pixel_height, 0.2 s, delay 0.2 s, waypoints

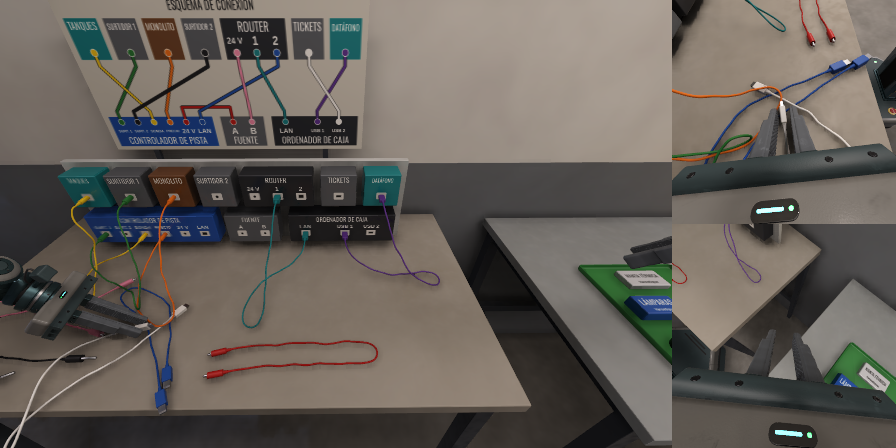R 549 345 375, -33 82 47, 82 0 58, 30. L -456 568 382, 70 71 10, 15 0 -99, 21. Base. Head 0 36. Camera 590, 0 59 81, 100 0 0

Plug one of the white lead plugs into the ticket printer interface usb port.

R638255245 L136325022500498500479 B500500500
